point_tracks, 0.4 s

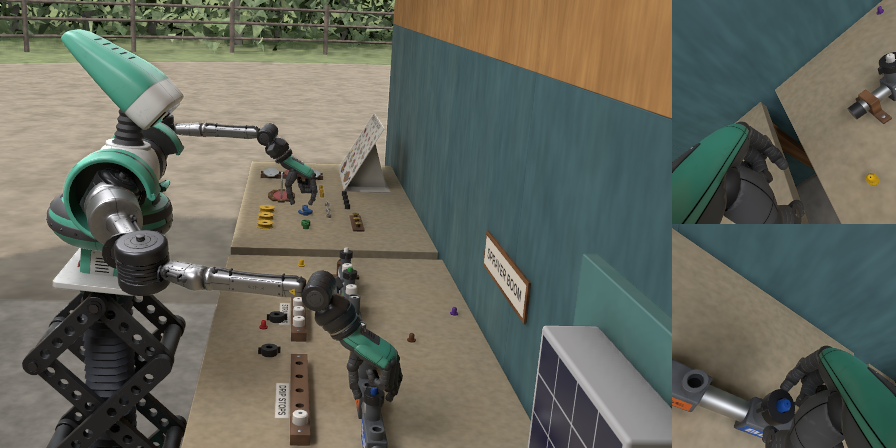R 68 302 1418, -4 96 29, 99 7 -7, 26, tips 15 18 124, 15 75 125, 6 44 74, -10 40 66, -21 39 59. L -102 -70 2376, -4 96 28, -100 -2 -5, 23, tips 15 -20 124, 15 -73 125, 7 -43 74, -10 -40 66, -21 -39 60. Base. Camera 1632, 4 -96 -28
0: (377.2, 330.9, 1.383)
1: (360.4, 391.5, 1.420)
2: (386.0, 393.6, 1.416)
3: (0.015, 0.018, 0.124)
4: (0.015, 0.075, 0.125)
5: (0.006, 0.044, 0.074)
6: (-0.010, 0.040, 0.066)
7: (-0.021, 0.039, 0.059)
10: (301.7, 160.3, 2.342)
11: (293.6, 199.6, 2.374)
12: (308.0, 199.9, 2.377)
13: (0.015, -0.020, 0.124)
14: (0.015, -0.073, 0.125)
15: (0.007, -0.043, 0.074)
16: (-0.010, -0.040, 0.066)
17: (-0.021, -0.039, 0.060)
base: (0.000, 0.000, 0.000)

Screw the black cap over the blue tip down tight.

0: (377.1, 331.0, 1.383)
1: (366.6, 392.1, 1.419)
2: (379.6, 393.2, 1.417)
3: (0.016, 0.038, 0.120)
4: (0.016, 0.057, 0.121)
5: (0.006, 0.044, 0.071)
6: (-0.010, 0.040, 0.063)
7: (-0.021, 0.040, 0.056)
10: (301.8, 160.4, 2.342)
11: (293.6, 199.6, 2.375)
12: (308.0, 199.9, 2.377)
16: (-0.010, -0.039, 0.065)
17: (-0.022, -0.039, 0.059)
